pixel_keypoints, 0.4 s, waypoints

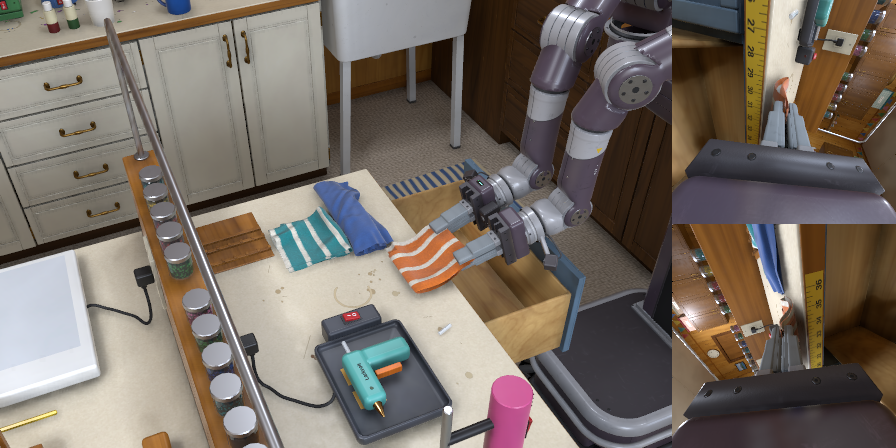R 199 9 1438, -85 52 -11, 30 65 69, 4. L 234 65 1371, -89 45 -3, -31 -66 -69, 7. Base. Camera 1780, -4 -76 -64

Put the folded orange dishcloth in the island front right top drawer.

R660409476613472497618478494 L691455474635512494644525496 B500500500
